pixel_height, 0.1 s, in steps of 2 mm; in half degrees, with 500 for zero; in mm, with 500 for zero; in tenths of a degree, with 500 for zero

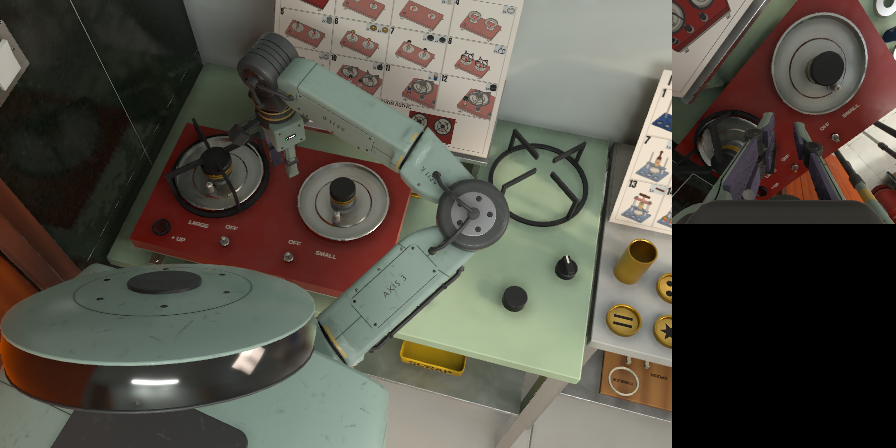R -134 982 688, 0 100 1, 48 1 -88, 24. Base. Camera 1918, -4 87 49, 100 5 0

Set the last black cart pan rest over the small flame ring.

R317165466499500499500 B500500500
